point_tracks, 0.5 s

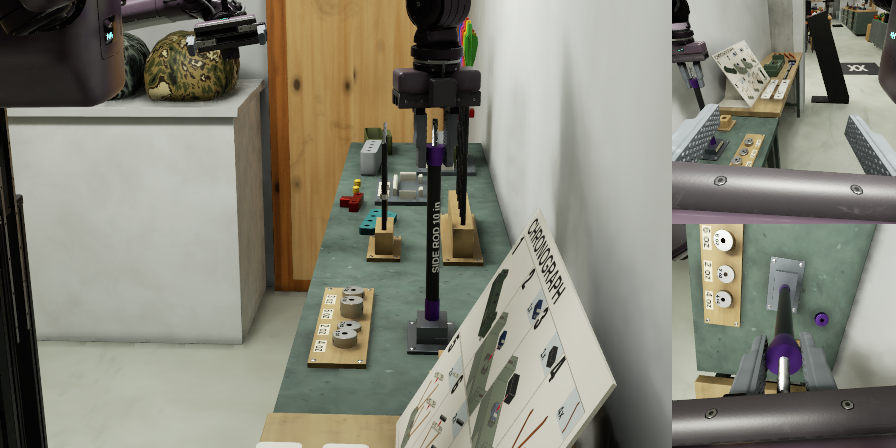R 135 -91 1360, 1 96 29, 99 -5 14, 27. L -187 -309 1703, 10 36 -93, -98 17 -4, 110. Base. Camera 583, -1 -96 -29
0: (435.7, 68.8, 1.325)
1: (416.9, 157.3, 1.357)
2: (450.4, 155.9, 1.364)
10: (226.1, 30.1, 1.815)
11: (188.2, 48.6, 1.701)
12: (263.4, 36.3, 1.706)
base: (0.000, 0.000, 0.000)

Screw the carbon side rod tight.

0: (435.4, 69.3, 1.325)
1: (427.6, 156.0, 1.367)
2: (439.3, 158.3, 1.354)
10: (226.0, 30.0, 1.815)
11: (188.1, 48.6, 1.701)
12: (263.2, 36.3, 1.706)
